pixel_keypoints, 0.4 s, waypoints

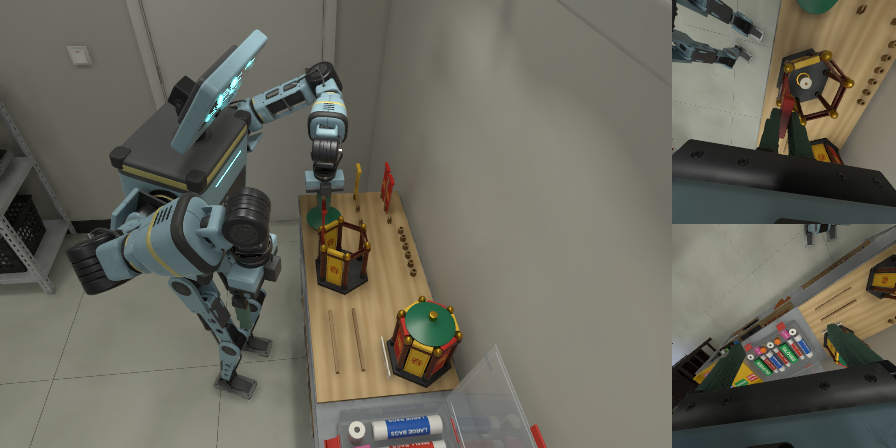R -146 135 809, -5 70 72, 25 -69 68, 110. L -38 -59 1332, -4 70 72, 99 -6 12, 12. Base. Camera 1273, 4 -70 -72

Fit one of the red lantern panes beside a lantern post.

R416544500 L487458547489498544483499545 B500500500
